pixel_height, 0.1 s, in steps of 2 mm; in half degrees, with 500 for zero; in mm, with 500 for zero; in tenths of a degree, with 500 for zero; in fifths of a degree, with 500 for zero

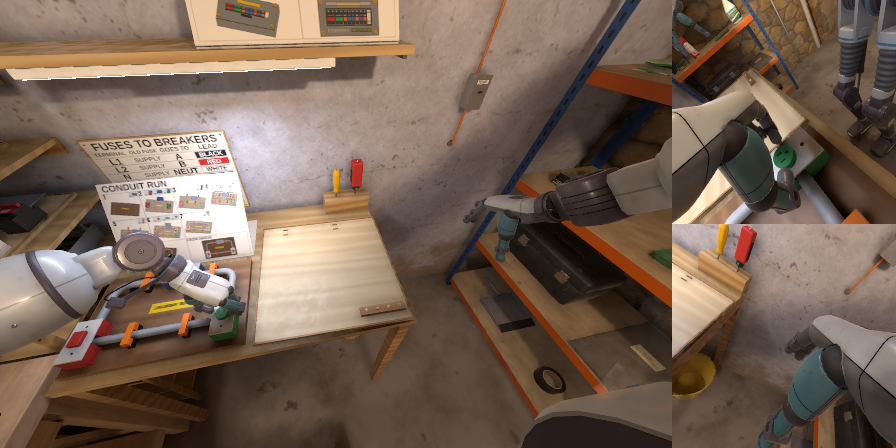R 416 466 422, 0 100 0, -14 0 99, 119, tips 21 -14 152, 30 130 154, 6 130 155. L -306 599 264, -1 100 -1, -100 -1 8, 25, tips 24 -27 133, 25 -90 135, 9 -55 89. Base. Head -8 45. Camera 1528, 0 71 71, 100 0 0

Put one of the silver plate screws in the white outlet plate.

R483235531 L220308472t500500500i500500500m500501504 B500500500
